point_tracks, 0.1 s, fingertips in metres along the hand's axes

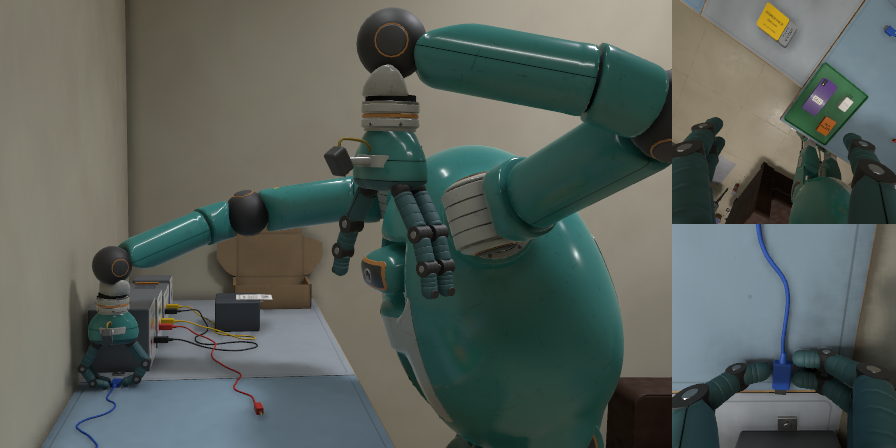R -420 310 1457, -1 99 11, -98 1 -18, 20, tips 0 -22 130, 12 16 131, -12 15 131. L 53 50 805, -2 99 11, -63 -9 77, 126, tips 0 75 145, 12 -74 147, -12 -74 147. Base. Camera 1224, 1 -99 -10
0: (112.3, 324.3, 1.443)
1: (124.5, 385.7, 1.460)
2: (102.6, 386.7, 1.453)
3 thumb: (0.000, -0.022, 0.130)
4 index: (0.012, 0.016, 0.131)
5 middle: (-0.012, 0.015, 0.131)
10: (388.1, 156.0, 0.793)
11: (340.8, 261.6, 0.862)
12: (436.3, 281.3, 0.749)
13 thumb: (0.000, 0.075, 0.145)
14 index: (0.012, -0.074, 0.147)
15 middle: (-0.012, -0.074, 0.147)
base: (0.000, 0.000, 0.000)

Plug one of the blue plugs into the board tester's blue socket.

0: (112.5, 325.4, 1.441)
1: (121.5, 387.0, 1.457)
2: (105.9, 387.7, 1.452)
3 thumb: (0.000, -0.014, 0.130)
4 index: (0.012, 0.011, 0.131)
5 middle: (-0.012, 0.010, 0.131)
10: (388.0, 156.0, 0.793)
11: (340.6, 261.6, 0.861)
12: (436.2, 281.4, 0.749)
